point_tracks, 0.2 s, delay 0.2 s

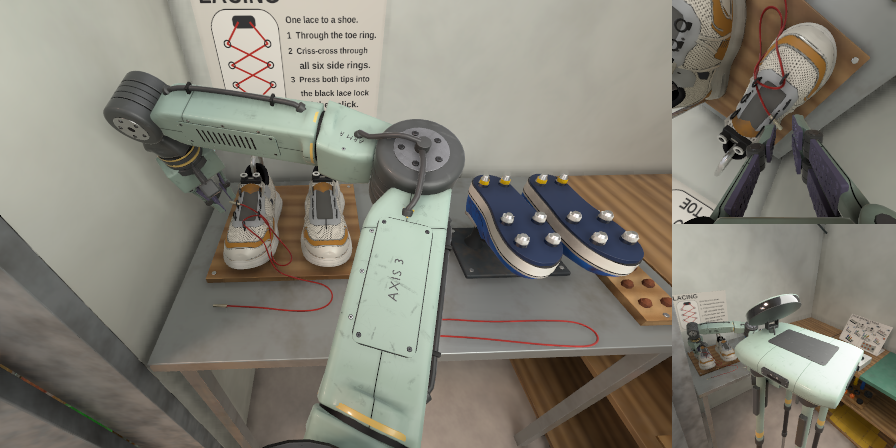R -238 -57 623, 8 39 92, -78 60 -19, 20. Base. Head -17 41. Camera 516, 0 -75 -66
0: (191.2, 162.5, 0.513)
1: (229.2, 190.3, 0.627)
2: (212.6, 201.5, 0.619)
base: (0.000, 0.000, 0.000)
head: (-0.299, 0.722)

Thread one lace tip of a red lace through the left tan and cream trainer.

0: (186.9, 158.4, 0.520)
1: (223.4, 186.8, 0.634)
2: (214.8, 202.8, 0.618)
